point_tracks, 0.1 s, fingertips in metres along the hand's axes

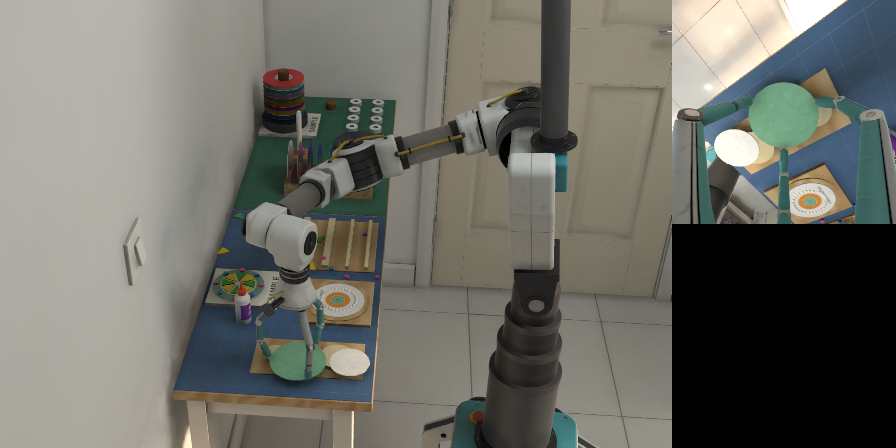R -79 268 1948, 0 83 56, -38 -52 77, 108, tips 0 -61 200, 52 30 200, -52 30 200. Base. Camera 2099, 0 -83 -56
0: (294.9, 308.2, 1.882)
1: (307.4, 373.9, 1.899)
2: (285.7, 335.0, 1.998)
3 thumb: (0.000, -0.061, 0.200)
4 index: (0.052, 0.030, 0.200)
5 middle: (-0.052, 0.030, 0.200)
base: (0.000, 0.000, 0.000)

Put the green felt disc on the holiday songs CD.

0: (295.1, 311.4, 1.886)
1: (307.4, 377.0, 1.903)
2: (286.0, 337.9, 2.002)
